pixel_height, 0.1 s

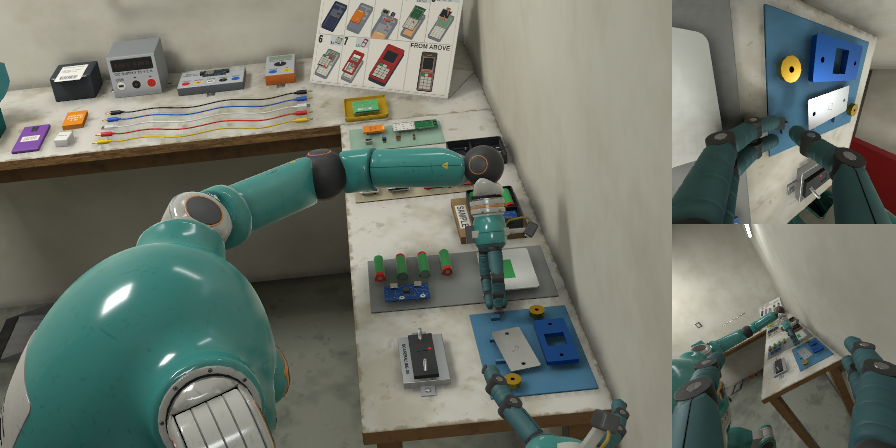R 168 713 759, 7 7 99, 90 42 -10, 126, tips 0 -75 146, 12 74 147, -12 74 147. L 179 962 1278, 1 83 -56, -1 -56 -83, 10, tips 0 14 145, 12 -13 146, -12 -13 146. Base. Camera 995, -6 52 85, 99 11 0

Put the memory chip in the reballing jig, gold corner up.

R553396282 L496302027500500500501t500501500i500500500m500500500 B500500500
